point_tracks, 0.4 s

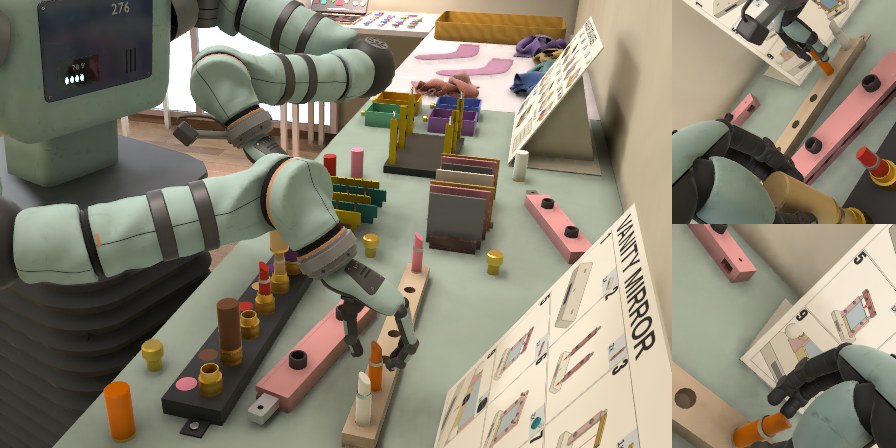R 43 141 734, -2 90 43, 92 18 -34, 29, tips 13 19 104, 20 60 105, 5 60 105. L -76 -2 897, -2 90 43, -87 -23 44, 19, tips 13 -22 104, 20 -54 105, 6 -54 105. Base. Camera 513, 1 -90 -43
0: (379.5, 254.8, 0.682)
1: (354.0, 345.9, 0.742)
2: (395.8, 356.8, 0.726)
3: (0.013, 0.019, 0.104)
4: (0.020, 0.060, 0.105)
5: (0.005, 0.060, 0.105)
10: (276.6, 135.5, 0.845)
11: (266.6, 218.0, 0.905)
12: (290.8, 224.7, 0.888)
13: (0.013, -0.022, 0.104)
14: (0.020, -0.054, 0.105)
15: (0.006, -0.054, 0.105)
base: (0.000, 0.000, 0.000)

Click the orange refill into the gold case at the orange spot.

0: (379.5, 265.1, 0.688)
1: (359.5, 356.2, 0.746)
2: (390.2, 364.3, 0.733)
3: (0.013, 0.025, 0.104)
4: (0.020, 0.053, 0.105)
5: (0.005, 0.052, 0.105)
10: (277.4, 160.9, 0.859)
11: (272.2, 241.9, 0.916)
12: (286.6, 246.1, 0.906)
13: (0.014, -0.033, 0.102)
14: (0.019, -0.047, 0.104)
15: (0.005, -0.049, 0.103)
